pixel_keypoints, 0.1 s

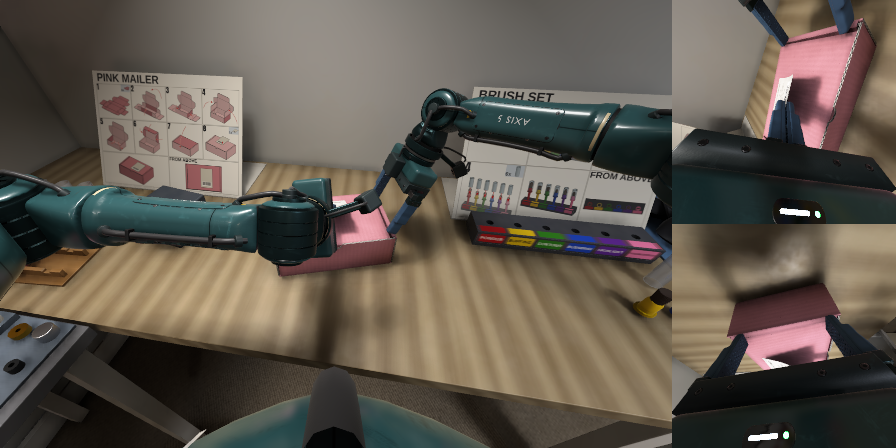R 101 -32 563, -38 73 57, 16 66 -73, 109. L -11 -24 492, 19 -15 97, 9 99 13, 0. Base. Head 0 42. Camera 1221, 0 -75 -67

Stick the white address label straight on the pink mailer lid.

R576413528538459525557518516 L476508524494502519493482518
